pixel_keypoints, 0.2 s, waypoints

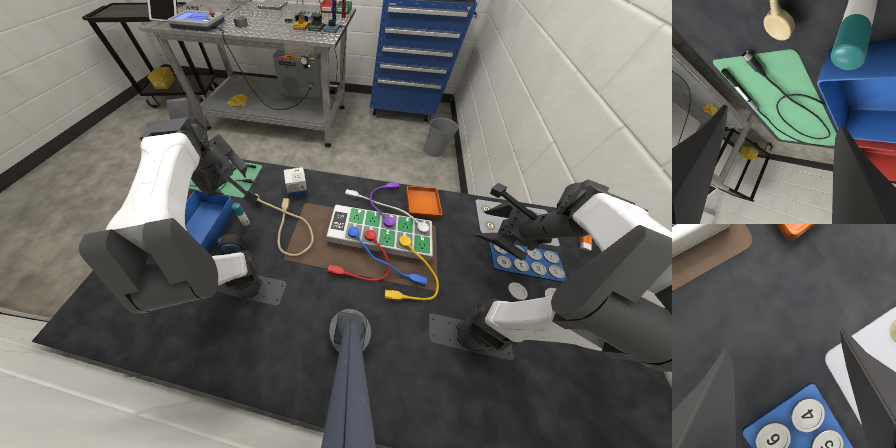R 416 -2 632, -19 13 97, 52 -83 21, 75. L -294 -114 637, -19 2 98, -73 66 -16, 75. Camera 633, 0 -56 -83

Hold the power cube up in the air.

L402422522399450522427424517
